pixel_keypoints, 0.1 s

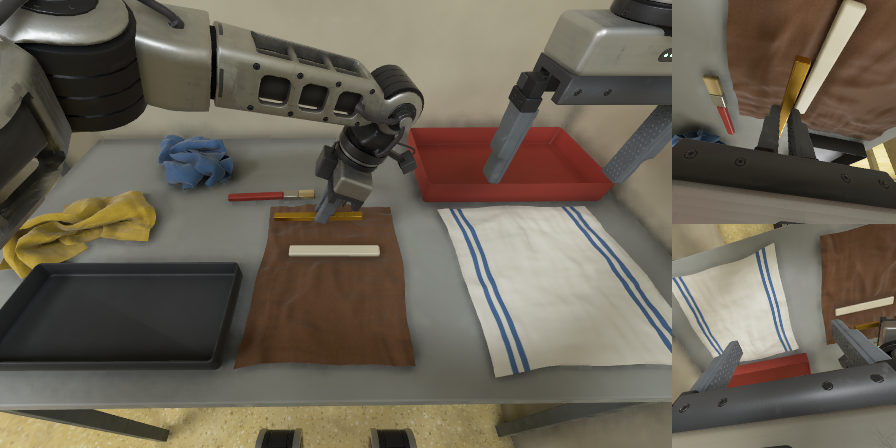R 214 -54 277, 0 66 75, -100 0 0, 110. L -22 -20 482, -42 60 68, 1 75 -66, 11. Base. Head 0 49. Camera 417, 0 -66 -75

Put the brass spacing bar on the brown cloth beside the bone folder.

R826193499786415499652415499 L528411511494495518494483502 B500500500 E500501
